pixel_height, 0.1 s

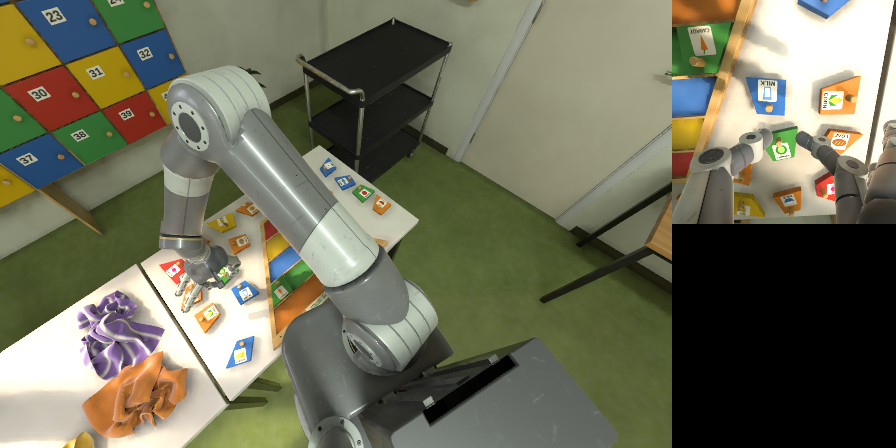R -361 852 324, 0 100 -1, -80 -1 -60, 30, tips 0 -28 176, 30 124 157, 0 26 178, -30 124 157. Base. Camera 945, 0 85 53, 100 0 0

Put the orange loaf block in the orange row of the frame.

R201279092501505500501t500500500i500500500m500501499r500500500 B500500500
